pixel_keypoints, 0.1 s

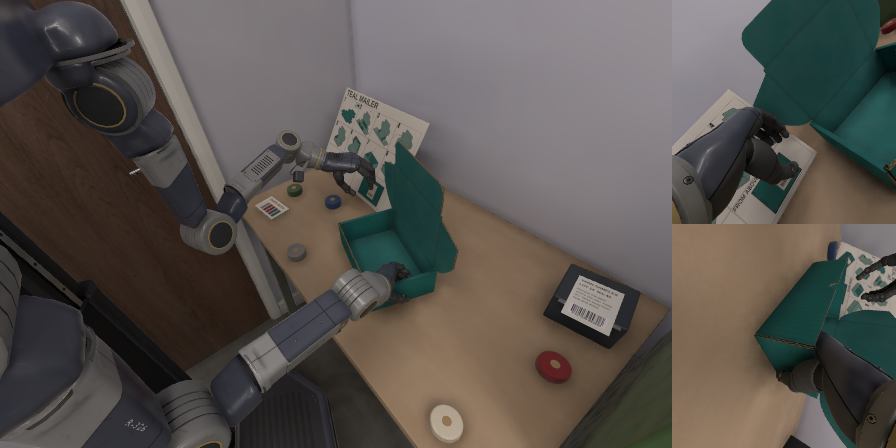R 160 172 727, 77 46 44, -19 -50 85, 4, tips 15 46 123, 20 66 123, 3 65 124, -13 65 121, -27 68 109. L 72 -103 895, 52 61 60, -85 32 41, 40, tips 15 -19 125, 21 -74 125, 4 -74 125, -13 -75 121, -28 -77 109. Base. Camera 649, -12 -74 -66

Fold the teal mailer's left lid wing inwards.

R529584514567617516565610508t504525487i501491498m500495498r500499500l500499500 L505396507519448502534436512t500500500i500499500m500500500r500500500l500499500 B500500500
